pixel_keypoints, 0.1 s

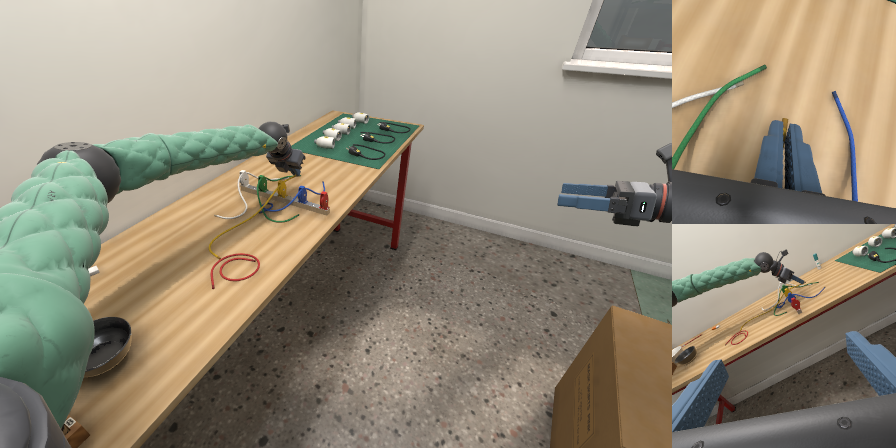R 451 -58 663, -82 -15 56, 58 -26 77, 110. L -139 -180 1173, 22 34 91, 93 22 -31, 4. Camera 1403, 0 -82 -58

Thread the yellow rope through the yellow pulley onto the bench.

R810464500727465500730445500 L456396532467420534464419531
